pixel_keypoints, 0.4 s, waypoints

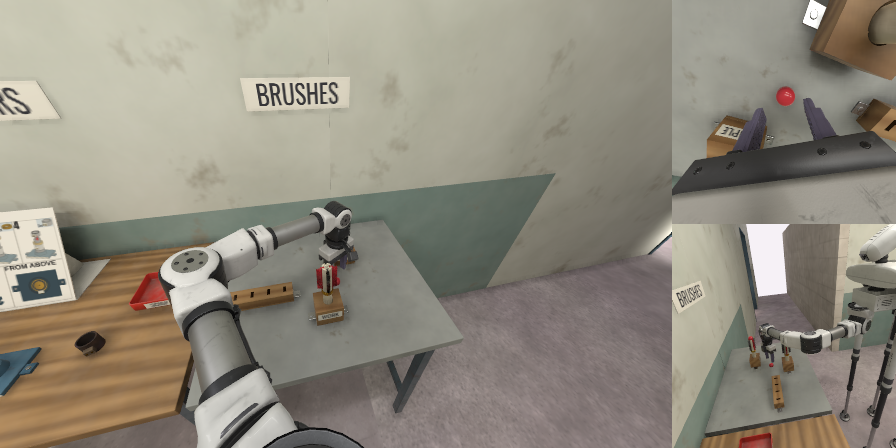R 1 156 757, -1 81 59, -71 41 -58, 53. Base. Camera 630, 0 -81 -59

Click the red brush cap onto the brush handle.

R499544536506573532492590534
